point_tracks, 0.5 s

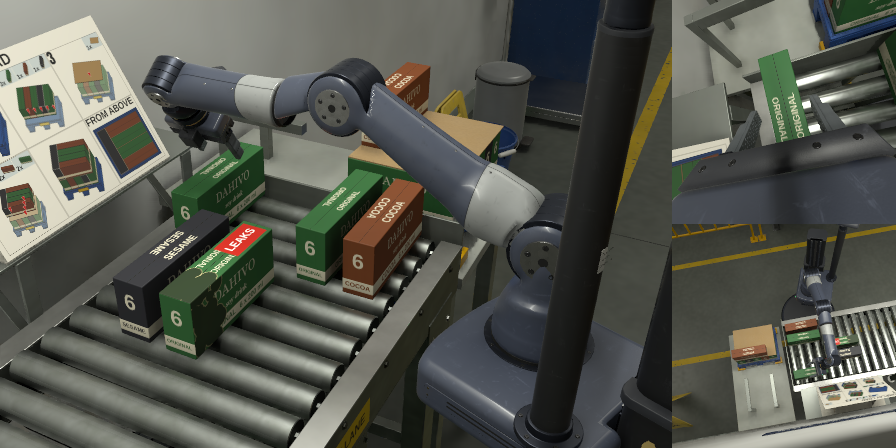R -223 -146 1540, 26 41 87, 90 23 -37, 72. Base. Camera 1699, 0 -85 -52
0: (192.6, 113.3, 1.435)
1: (198.2, 142.0, 1.557)
2: (239.0, 151.5, 1.522)
base: (0.000, 0.000, 0.000)

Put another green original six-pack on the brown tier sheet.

0: (195.0, 146.0, 1.468)
1: (200.3, 171.5, 1.590)
2: (240.3, 181.5, 1.556)
